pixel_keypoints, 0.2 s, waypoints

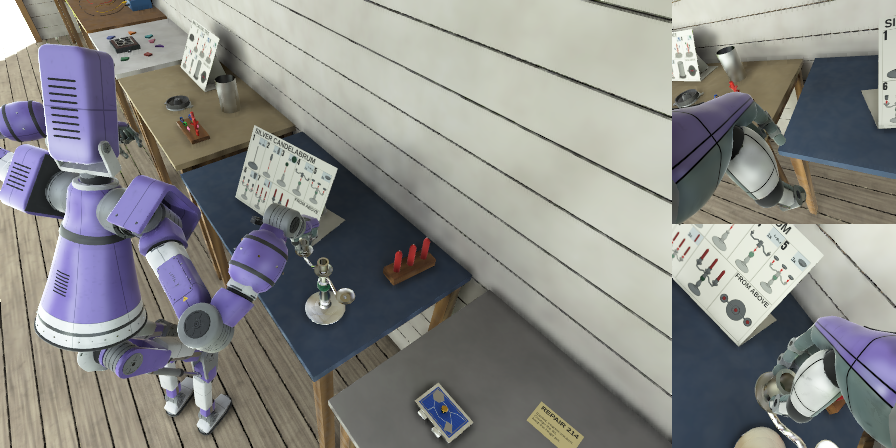R -94 60 1140, 1 72 70, 43 -63 65, 22, tips 14 28 124, 24 64 125, 7 66 126, -10 42 56. L -724 -265 1407, 33 75 57, -35 66 -67, 37, tips 15 -11 124, 15 -82 125, 6 -44 74, -10 -40 66. Base. Camera 1035, -1 -72 -70

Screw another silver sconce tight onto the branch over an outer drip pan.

R464484499463533505470527493t504527490i497485495m499485494r500500500 L275343500292394500303381500t500500500i500500500m500500500r500499499 B500500500
